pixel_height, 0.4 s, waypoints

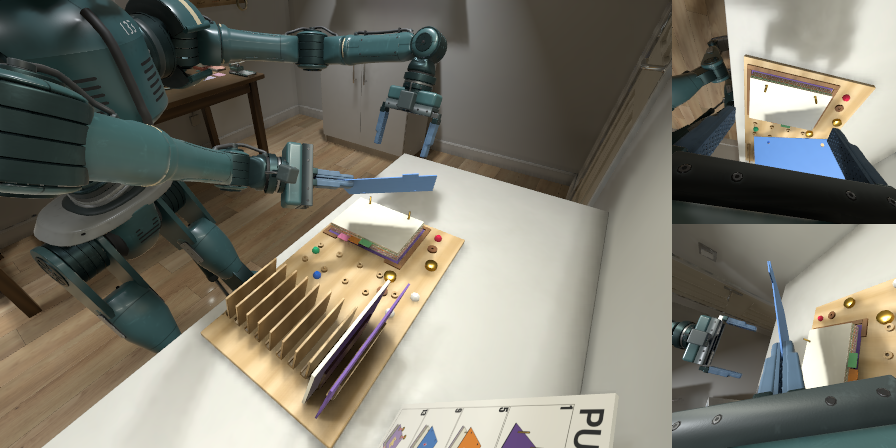R 12 321 521, 92 29 26, -2 70 -71, 1. L 144 330 692, -24 92 -30, 79 1 -61, 110. Base. Camera 522, -2 63 77, 100 2 0

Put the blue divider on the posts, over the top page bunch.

R337181166534545500499 L400144192 B500500500
